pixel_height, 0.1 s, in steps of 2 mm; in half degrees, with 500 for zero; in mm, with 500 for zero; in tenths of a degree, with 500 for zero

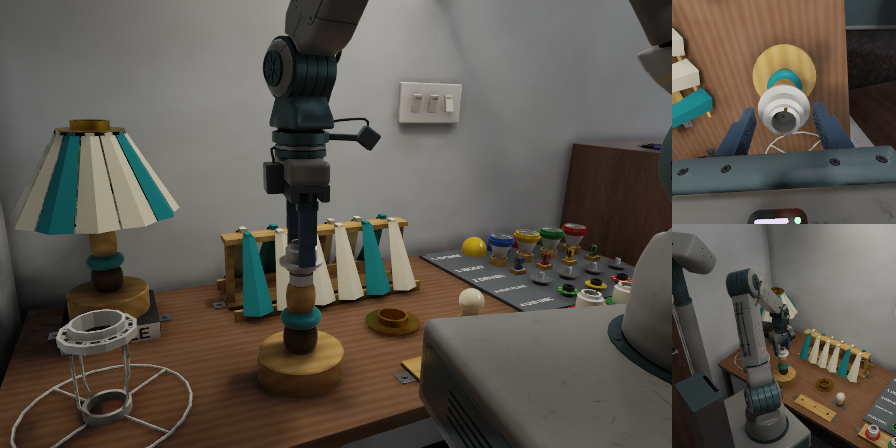R -41 192 579, 1 100 1, 29 0 -96, 61. Base. Camera 1157, 1 26 96, 100 -2 0

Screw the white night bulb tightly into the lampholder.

R300245484500500500500 B500500500
